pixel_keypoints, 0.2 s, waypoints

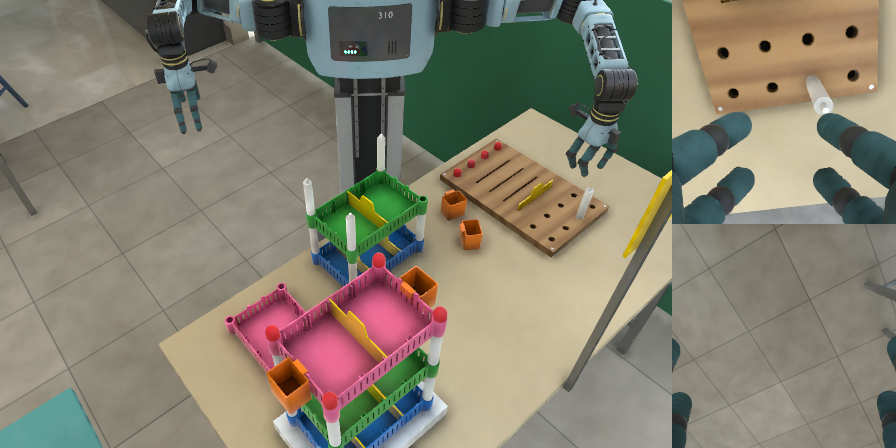R -363 -280 1394, 5 68 73, 19 71 -67, 112, tips 19 -66 131, 19 66 131, -19 66 131, -19 -66 131. L 613 -147 1367, 5 69 72, 87 -39 30, 36, tips 18 26 131, 19 -26 131, -19 -26 131, -19 26 131. Base. Camera 1144, -5 -68 -74

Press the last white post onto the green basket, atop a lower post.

R342267500m500500500r500500500 L777371521770420522755437517t500500500i500500500m500500500r500500500 B500500500
